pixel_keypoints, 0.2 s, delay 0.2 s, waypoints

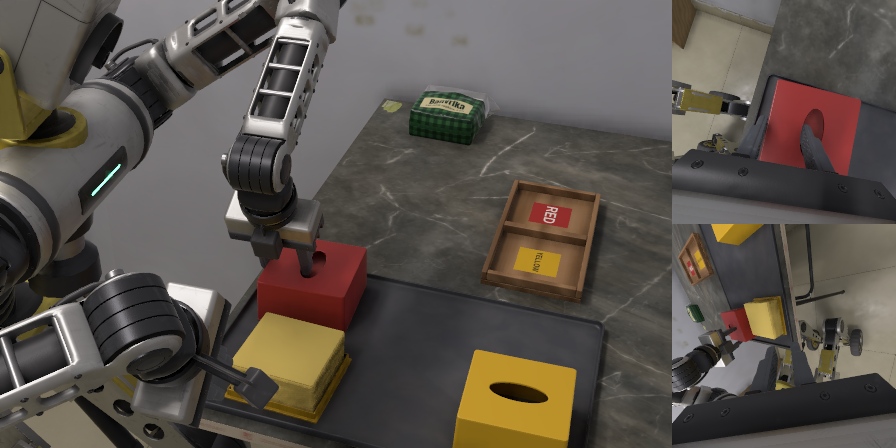R -114 144 860, 16 34 93, -22 93 -30, 20. L -66 49 1197, 10 56 82, 96 15 -22, 45. Base. Camera 756, 1 -84 -54

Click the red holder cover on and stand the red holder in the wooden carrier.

R339684500386694500375755500 L476415504508503504466493503 B500500500
